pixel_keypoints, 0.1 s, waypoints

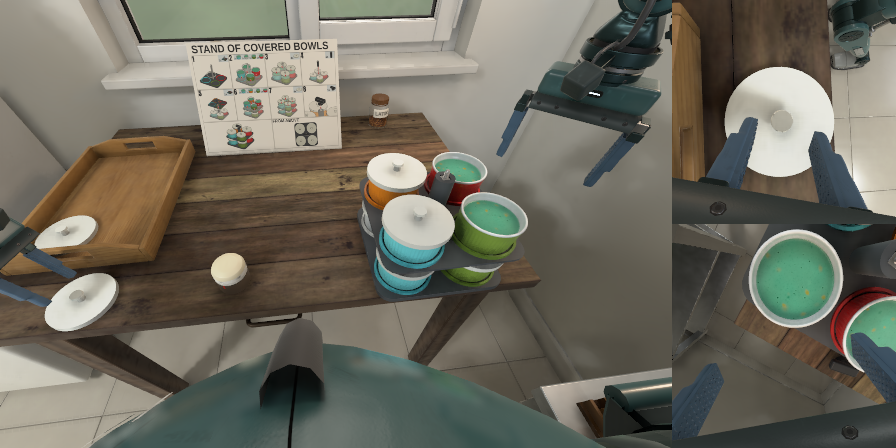R 315 -95 413, 0 68 74, -78 -46 42, 110. L -497 109 484, 42 65 63, -13 73 -67, 45. Base. Camera 488, 0 -67 -74

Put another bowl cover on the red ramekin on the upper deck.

R765277500759430499664383500 L161548552224628546251580542 B500500500
